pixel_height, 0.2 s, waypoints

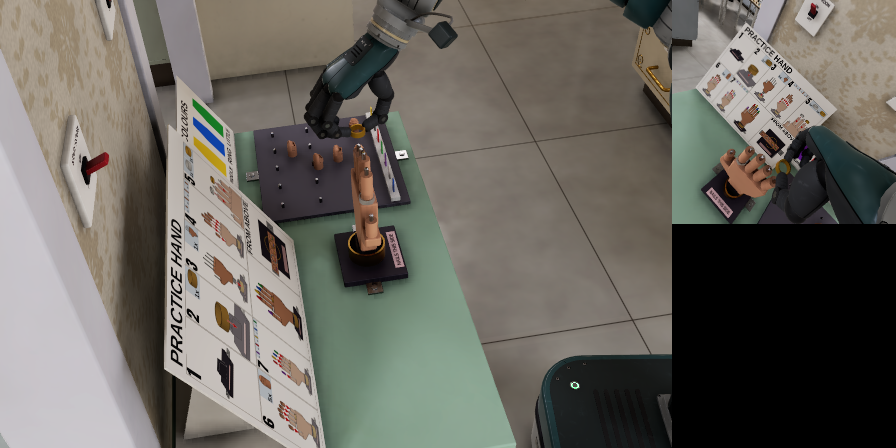R -10 683 897, 1 100 -5, -92 -1 -39, 25, tips 18 33 107, 18 65 108, 4 82 112, -12 70 104, -25 66 94. Base. Camera 905, -4 69 72, 100 6 0

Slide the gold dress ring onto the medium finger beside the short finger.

R362150197499508499485t500504496i501490496m500500500r500500500l500500500 B500500500
